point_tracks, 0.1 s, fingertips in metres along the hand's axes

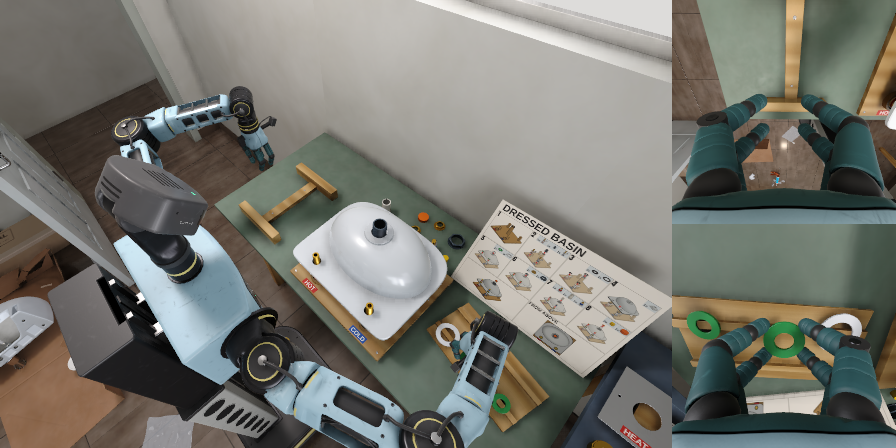R 350 354 880, 8 58 81, -56 -65 52, 28, tips 19 -22 131, 19 23 130, -19 23 131, -19 -22 131. L -248 -210 1116, 7 58 81, 68 57 -47, 35, tips 19 25 131, 19 -25 131, -19 -25 131, -19 25 131. Base. Camera 1013, -7 -58 -81
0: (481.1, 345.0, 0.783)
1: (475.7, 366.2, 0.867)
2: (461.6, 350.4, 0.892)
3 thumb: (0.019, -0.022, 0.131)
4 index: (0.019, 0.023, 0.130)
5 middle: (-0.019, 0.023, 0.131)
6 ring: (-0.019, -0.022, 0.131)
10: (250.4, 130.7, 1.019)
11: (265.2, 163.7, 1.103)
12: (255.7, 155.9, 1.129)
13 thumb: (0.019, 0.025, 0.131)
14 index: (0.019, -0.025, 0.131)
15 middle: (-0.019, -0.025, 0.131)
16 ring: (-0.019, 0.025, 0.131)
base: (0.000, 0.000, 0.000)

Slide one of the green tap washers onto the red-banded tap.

0: (459.5, 322.6, 0.767)
1: (454.4, 343.4, 0.856)
2: (443.4, 334.0, 0.872)
3 thumb: (0.019, -0.019, 0.130)
4 index: (0.019, 0.018, 0.129)
5 middle: (-0.019, 0.018, 0.130)
6 ring: (-0.019, -0.017, 0.130)
10: (250.3, 130.7, 1.019)
11: (265.1, 163.7, 1.103)
12: (255.7, 155.9, 1.129)
